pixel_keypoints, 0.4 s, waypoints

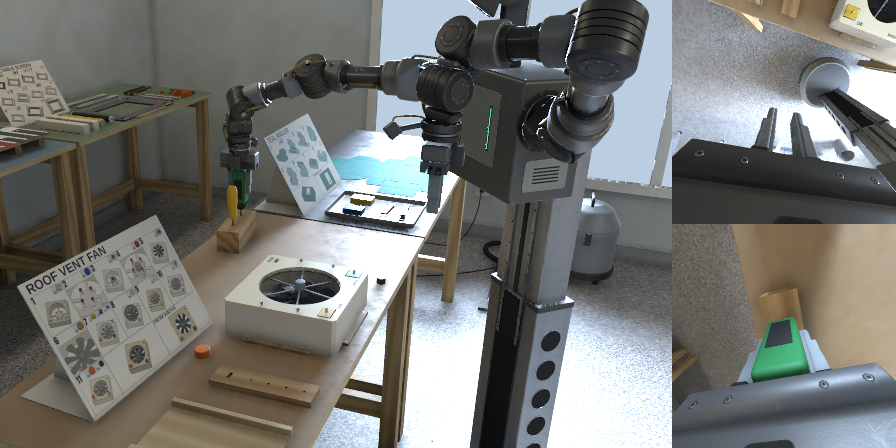R -301 -111 2159, -3 93 38, 98 10 -15, 42. L 176 -36 1235, -3 93 38, 27 -36 90, 20. Base. Camera 878, 3 -93 -38

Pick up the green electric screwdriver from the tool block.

R403376494396431494411432495 L602372500 B500500500
